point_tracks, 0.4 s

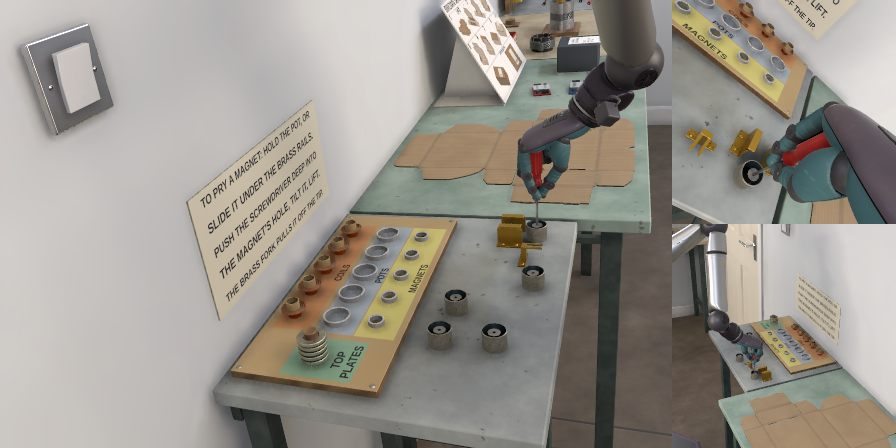R 330 -54 1076, 10 86 51, -93 -10 36, 0, tips 17 46 122, 25 52 125, 6 46 122, -10 43 56, -22 42 51. Base. Camera 554, -15 -88 -44
0: (544.5, 119.6, 1.015)
1: (546.6, 189.9, 1.072)
2: (533.7, 188.9, 1.079)
3: (0.017, 0.046, 0.122)
4: (0.025, 0.052, 0.125)
5: (0.006, 0.046, 0.122)
6: (-0.010, 0.043, 0.056)
7: (-0.022, 0.042, 0.051)
base: (0.000, 0.000, 0.000)

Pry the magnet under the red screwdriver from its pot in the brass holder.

0: (540.6, 119.7, 1.017)
1: (543.4, 189.8, 1.074)
2: (530.5, 188.9, 1.081)
3: (0.018, 0.063, 0.114)
4: (0.020, 0.041, 0.120)
5: (0.005, 0.041, 0.119)
7: (-0.021, 0.041, 0.052)
